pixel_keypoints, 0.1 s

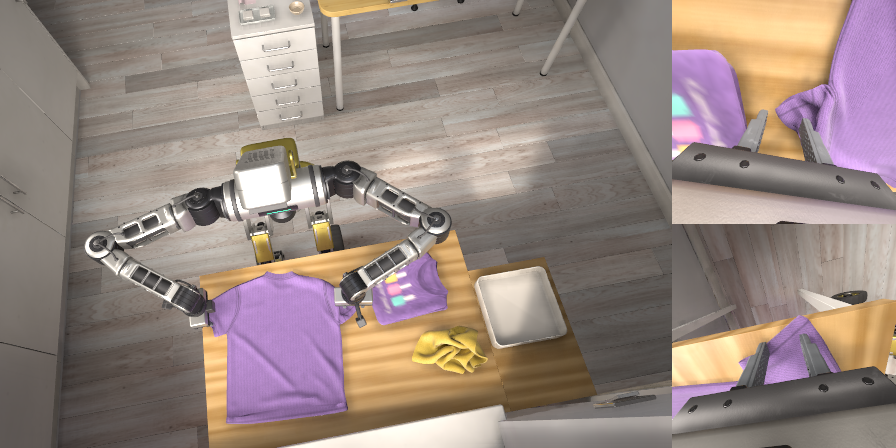R -408 294 1469, 5 41 91, -19 -89 41, 44. L 55 251 1437, 4 39 92, -100 3 3, 45. Base. Camera 1459, -4 -40 -91

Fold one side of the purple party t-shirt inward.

R360622502373652500372619503 L516605509506619509527619508 B500500500
